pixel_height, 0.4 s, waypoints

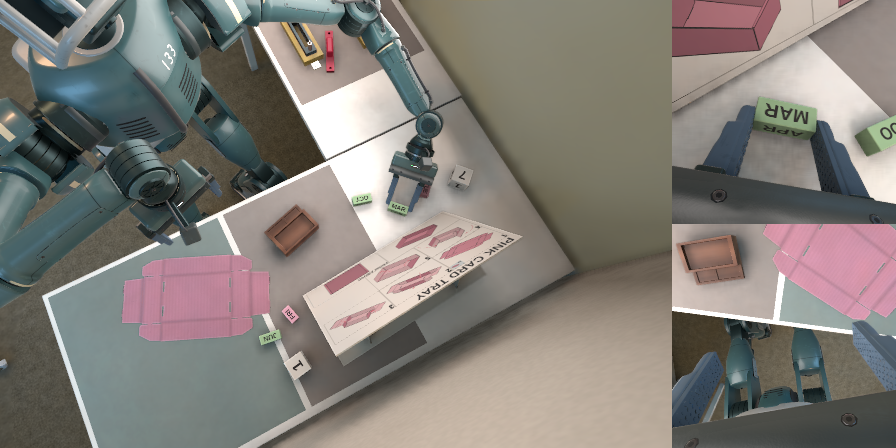R -250 715 207, 0 100 0, -66 0 -75, 110. L 177 1016 326, -27 61 -75, -94 0 34, 48. Base. Camera 1038, 1 97 26, 100 -1 0

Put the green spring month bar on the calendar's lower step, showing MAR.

R190213323 L399196071502510489493 B500500500
